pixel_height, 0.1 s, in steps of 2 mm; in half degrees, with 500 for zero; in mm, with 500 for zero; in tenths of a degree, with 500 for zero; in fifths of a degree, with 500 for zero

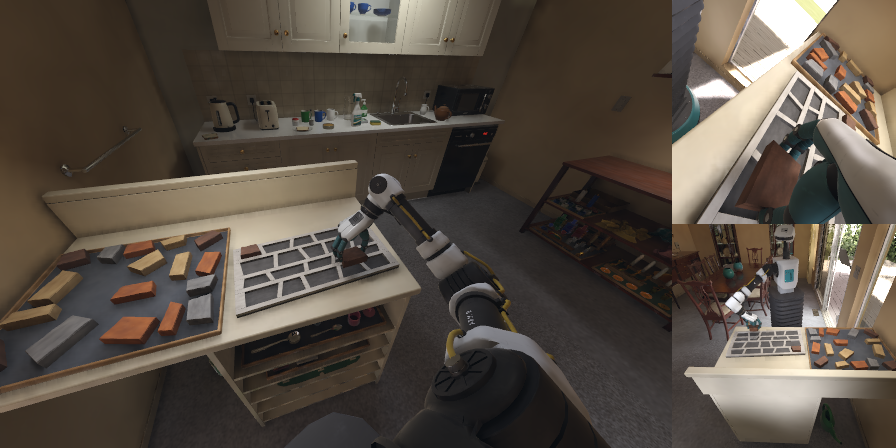R 57 497 497, -1 100 0, -91 -1 -40, 62, tips 15 7 124, 24 86 125, 6 82 125, -10 43 56, -22 42 51. Base. Head -38 36. Camera 1463, 1 61 79, 100 -2 0

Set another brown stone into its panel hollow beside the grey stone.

R351255476500501500485t503533495i499483498m499485497r500500500l500500500 B500500500 E501500
